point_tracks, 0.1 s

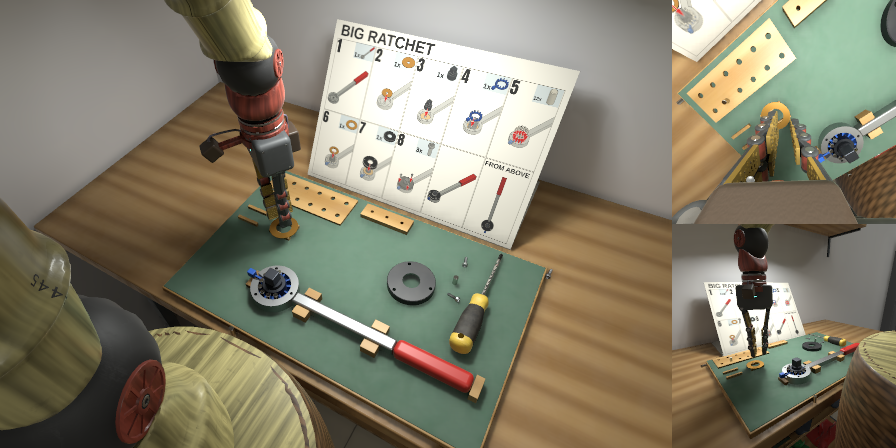R -93 -20 795, 6 67 74, 42 66 -63, 17. Camera 654, -6 -66 -75
0: (268.8, 156.9, 0.706)
1: (276.9, 204.2, 0.807)
2: (284.4, 218.2, 0.783)

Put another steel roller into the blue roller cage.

0: (271.6, 130.4, 0.751)
1: (280.3, 177.4, 0.853)
2: (283.9, 191.1, 0.829)
